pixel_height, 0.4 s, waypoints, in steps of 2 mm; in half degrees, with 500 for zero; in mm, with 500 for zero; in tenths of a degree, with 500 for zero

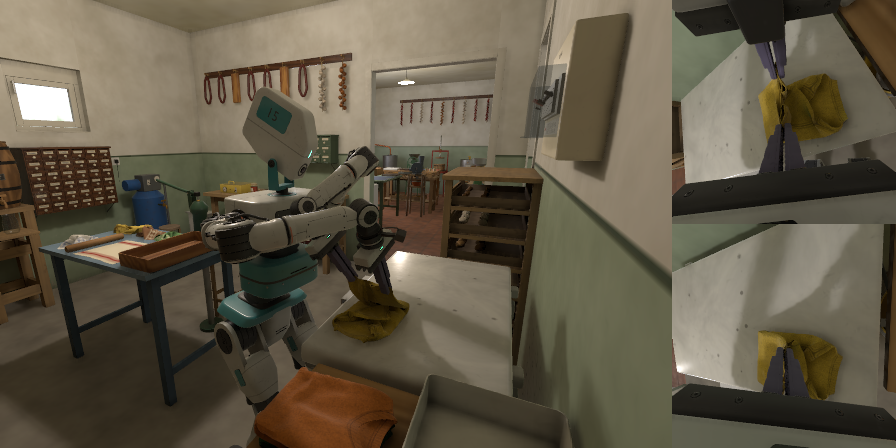R 139 405 871, 29 91 30, -57 41 -71, 5. L 45 401 947, 55 83 4, -57 41 -71, 4. Base. Camera 1388, 0 24 97, 100 1 0

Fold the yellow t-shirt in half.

R390283491500492499502 L355273494501493500502 B500500460
